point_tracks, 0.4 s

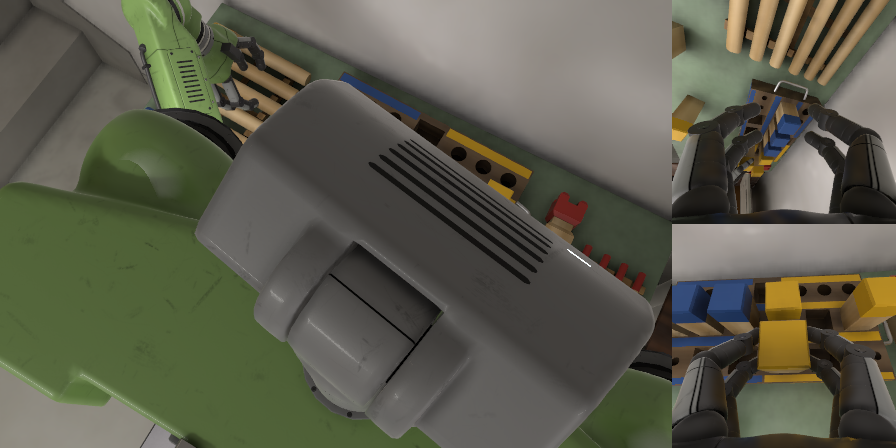R 133 -57 1142, 38 -36 86, 85 50 -16, 42, tips 18 -29 146, 18 29 146, -18 29 146, -18 -29 146. L -157 -249 1105, 38 22 90, 16 -97 16, 52, tips 19 34 146, 18 -34 146, -18 -34 146, -18 34 146. Base. Camera 1199, -2 -31 -95
0: (387.6, 214.4, 1.039)
1: (392.9, 183.5, 1.147)
2: (422.2, 200.1, 1.137)
3: (0.018, -0.029, 0.146)
4: (0.018, 0.029, 0.146)
5: (-0.018, 0.029, 0.146)
6: (-0.018, -0.029, 0.146)
10: (208.3, 50.7, 0.997)
11: (250.2, 63.2, 1.111)
12: (242.5, 101.3, 1.099)
13: (0.019, 0.034, 0.146)
14: (0.018, -0.034, 0.146)
15: (-0.018, -0.034, 0.146)
16: (-0.018, 0.034, 0.146)
base: (0.000, 0.000, 0.000)

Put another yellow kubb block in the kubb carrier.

0: (386.7, 218.2, 1.056)
1: (395.2, 189.4, 1.162)
2: (417.2, 201.9, 1.155)
3: (0.018, -0.008, 0.139)
4: (0.018, -0.002, 0.134)
5: (-0.018, -0.002, 0.134)
6: (-0.018, 0.001, 0.134)
10: (208.1, 50.7, 0.997)
11: (250.0, 63.2, 1.111)
12: (242.4, 101.3, 1.099)
14: (0.018, -0.035, 0.147)
15: (-0.018, -0.035, 0.147)
